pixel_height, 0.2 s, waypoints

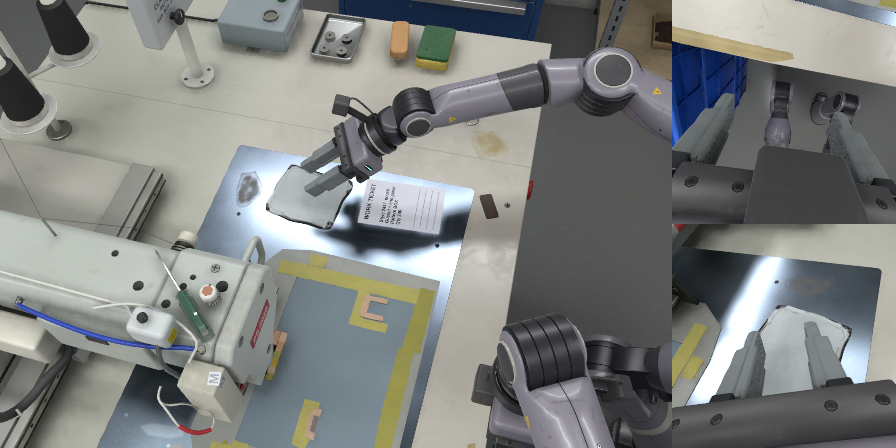R -97 873 662, -82 56 -14, -16 0 99, 40. L 146 763 215, 0 100 0, 28 0 96, 94. Camera 936, -5 84 54, 100 7 0

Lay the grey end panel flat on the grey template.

R309182045500501500500 L504419173
